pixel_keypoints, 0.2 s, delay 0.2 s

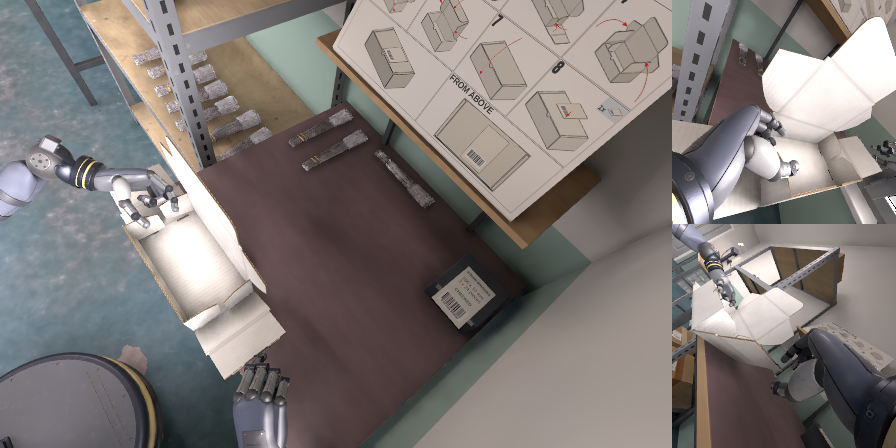R -115 240 592, 8 -41 91, -20 -90 -39, 18, tips 15 24 124, 15 70 125, 7 43 74, -10 41 66, -21 39 59. L -355 -21 726, 58 81 -2, -73 51 -44, 29, tips 15 -16 125, 15 -77 125, 6 -43 74, -10 -41 66, -21 -39 60. Base. Camera 1528, 13 -46 -88

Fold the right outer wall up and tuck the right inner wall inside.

R403835604422739579418717568t500500500i500500500m500500500r500500499l500500500 L292415512312496509338476513t495501499i497497500m501500500r500500500l500500500 B500500500
